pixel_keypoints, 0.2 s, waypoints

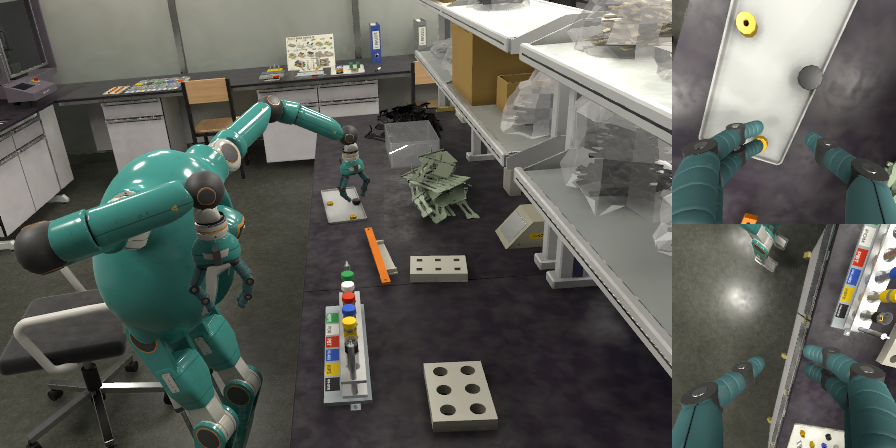R -218 151 1159, 9 91 41, 96 -18 20, 42, tips 0 -30 146, 12 29 146, -12 29 147. L 72 -109 2209, 12 89 45, 89 -29 34, 45, tips 0 31 145, 12 -30 147, -12 -30 146. Base. Camera 1702, -8 -91 -42

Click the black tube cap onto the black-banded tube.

R379532500376618501404608500t500501500i500500500m500500500 L515410523524450522512456525t500500500i500499500m500500500 B500500500
